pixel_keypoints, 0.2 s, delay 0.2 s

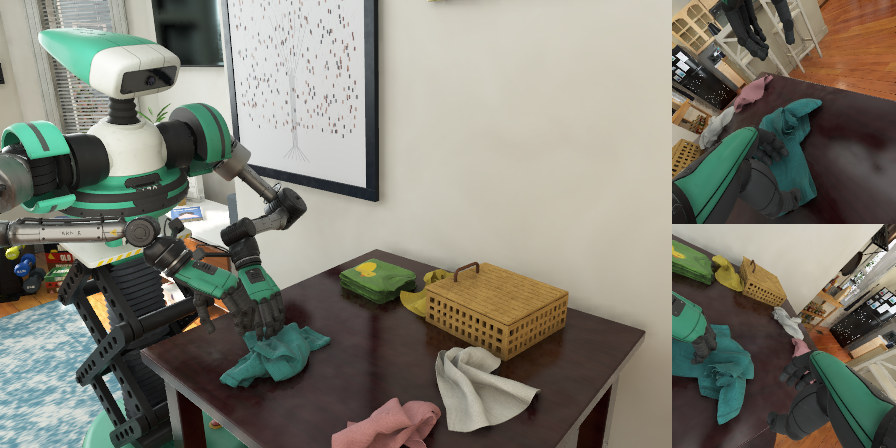R -196 181 944, 12 95 30, 99 -10 -6, 45, tips 15 17 124, 21 77 125, 4 77 125, -13 77 122, -28 80 109. L -174 232 1152, 5 96 27, -50 -21 84, 47, tips 15 -16 124, 21 -78 125, 4 -78 125, -13 -79 121, -28 -81 109. Camera 1352, -3 -95 -32

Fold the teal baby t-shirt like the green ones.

R379556500374651500408646500t500500500i500500500m500500500r500500500l500500500 L416586503t500500500i500499500m500500500r500501500l500500500
